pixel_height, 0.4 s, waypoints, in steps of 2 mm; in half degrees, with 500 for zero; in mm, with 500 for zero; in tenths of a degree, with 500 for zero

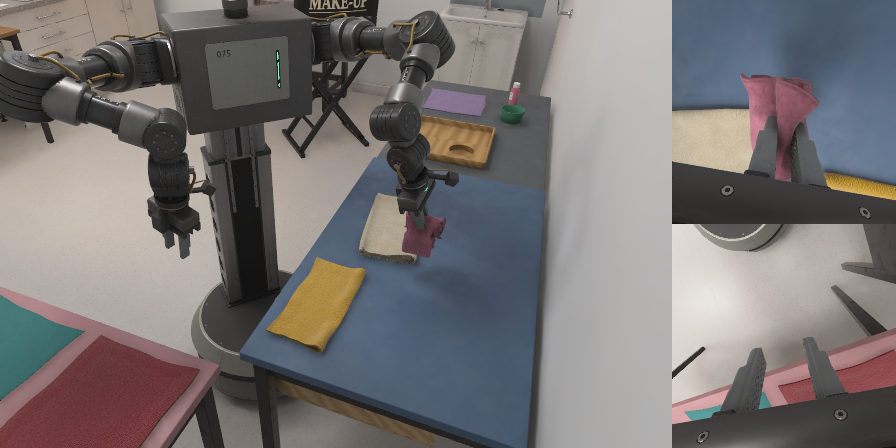R -341 690 850, -11 99 7, 81 14 -57, 38. L 225 682 956, 29 95 14, -46 26 -85, 13. Base. Camera 1668, 1 59 81, 100 -2 0

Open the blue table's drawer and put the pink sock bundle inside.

R176246489 L422220493500500500494 B406504451
